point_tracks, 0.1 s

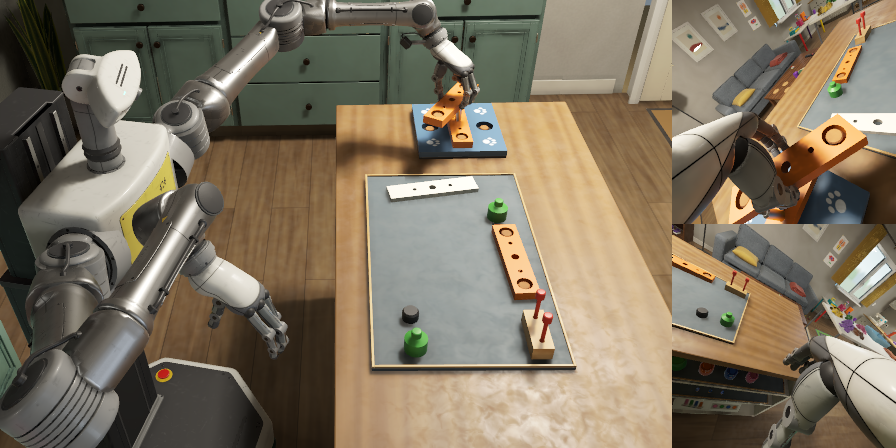R -144 172 1146, 2 77 63, 91 25 -33, 104, tips 9 -10 133, 25 112 135, 7 113 135, -11 113 131. L 297 -318 1797, 3 78 63, -85 -31 43, 47, tips 13 -19 134, 26 -82 135, 7 -82 135, -11 -47 60. Base. Camera 1052, -2 -77 -63
0: (239.2, 275.1, 1.070)
1: (214.3, 317.6, 1.166)
2: (280.5, 340.1, 1.126)
3: (0.009, -0.010, 0.133)
4: (0.025, 0.112, 0.135)
5: (0.007, 0.113, 0.135)
6: (-0.011, 0.113, 0.131)
10: (454.7, 55.0, 1.722)
11: (439.4, 95.7, 1.812)
12: (463.4, 101.7, 1.783)
13: (0.013, -0.019, 0.134)
14: (0.026, -0.082, 0.135)
15: (0.007, -0.082, 0.135)
16: (-0.011, -0.047, 0.060)
base: (0.000, 0.000, 0.000)

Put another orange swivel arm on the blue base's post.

0: (239.2, 275.2, 1.070)
1: (214.3, 317.6, 1.166)
2: (280.4, 340.1, 1.126)
10: (457.5, 48.9, 1.738)
11: (444.4, 90.7, 1.822)
12: (464.2, 93.7, 1.806)
13: (0.014, -0.038, 0.130)
14: (0.025, -0.073, 0.134)
15: (0.007, -0.071, 0.133)
